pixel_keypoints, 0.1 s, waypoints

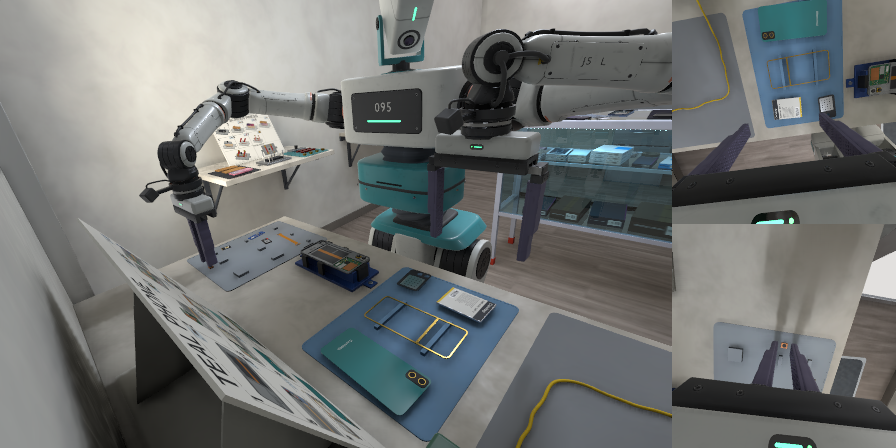R -319 85 801, 10 91 40, -71 -21 67, 23. L 225 24 514, 10 91 40, -70 -22 68, 128. Base. Camera 393, -10 -91 -40

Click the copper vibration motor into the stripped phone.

R360489505377558505370551505 L644411498597505498690540500 B500500500
